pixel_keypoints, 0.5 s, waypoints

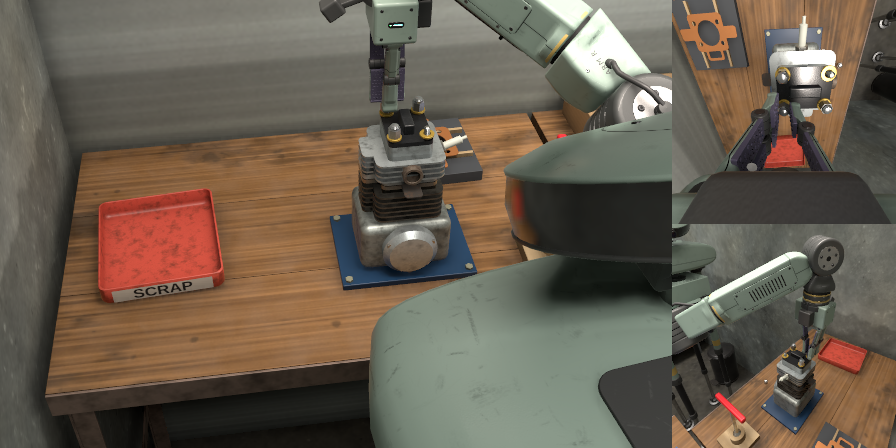R 67 -168 1091, 1 75 66, 9 66 -75, 13. Base. Camera 846, -2 -75 -66

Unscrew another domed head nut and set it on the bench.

R553177501540300493561306509 B500500500
